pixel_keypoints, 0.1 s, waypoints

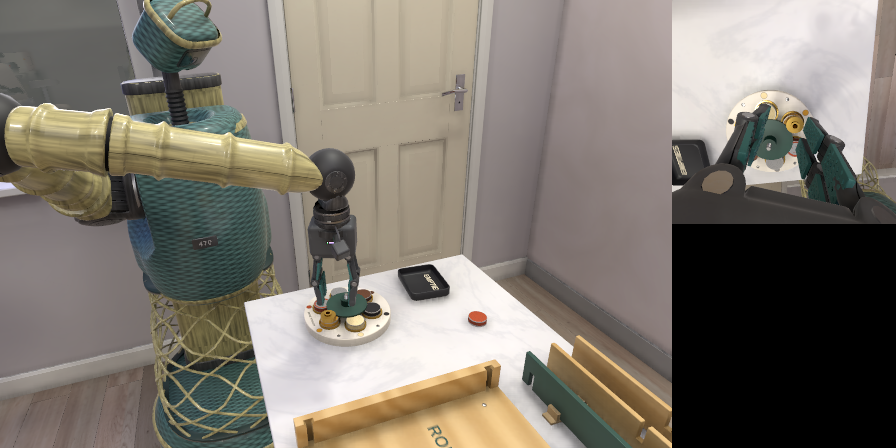R 2 126 831, 6 90 43, -99 0 13, 46. Camera 574, -6 -90 -43

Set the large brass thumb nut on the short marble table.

R490521496512607491482597514
